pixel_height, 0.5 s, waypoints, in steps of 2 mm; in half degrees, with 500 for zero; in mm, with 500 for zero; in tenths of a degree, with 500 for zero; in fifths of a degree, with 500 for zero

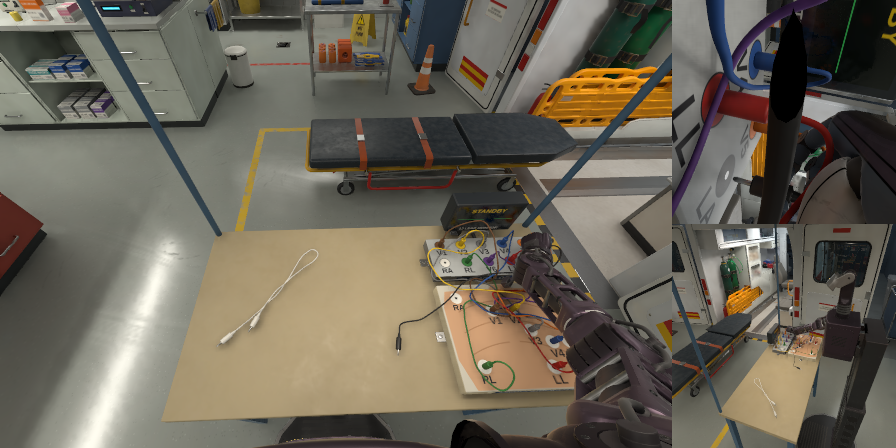R 565 636 399, 83 56 8, -3 -10 99, 3, tips 14 26 91, 17 46 93, 6 38 53, -9 36 47, -18 35 42. Base. Head -2 52. Camera 1558, 0 79 62, 100 0 0

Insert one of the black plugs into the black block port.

R540252459500500499497t502510496i500491495m500500500r500500500l501499501
